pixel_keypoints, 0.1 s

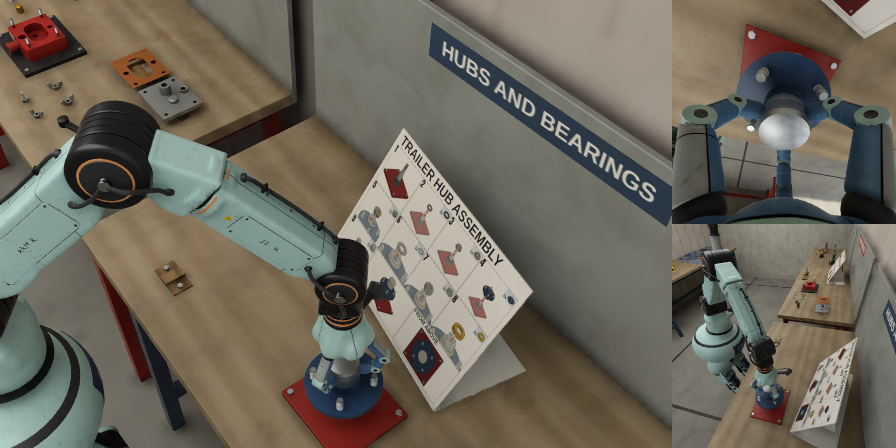R 13 236 1288, 2 67 74, 42 67 -61, 47, tips 0 -31 135, 26 17 133, -28 16 133. Base. Camera 1242, -1 -67 -75

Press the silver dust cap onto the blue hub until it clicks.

R506651502500695499514732505t500522489i476484486m526484484
